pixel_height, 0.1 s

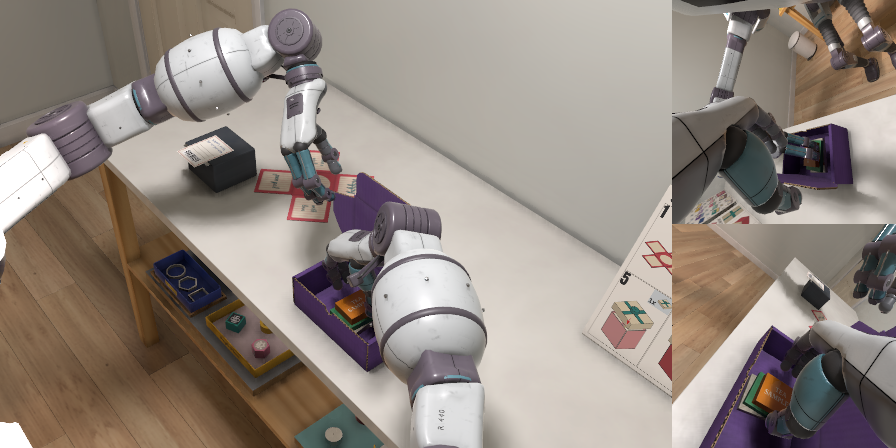R 37 962 953, 7 100 5, -59 0 81, 66, tips 21 14 153, 30 100 154, 5 101 154. L -14 809 1083, 47 87 -13, 27 0 96, 66, tips 21 -15 153, 30 -101 154, 6 -101 155. Base. Camera 1034, 0 64 76, 100 0 0

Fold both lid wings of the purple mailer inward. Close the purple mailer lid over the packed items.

R357280118503491498501t500500500i500500500m500500500 L325178226500500500501t500501500i500500500m500500500 B500500500
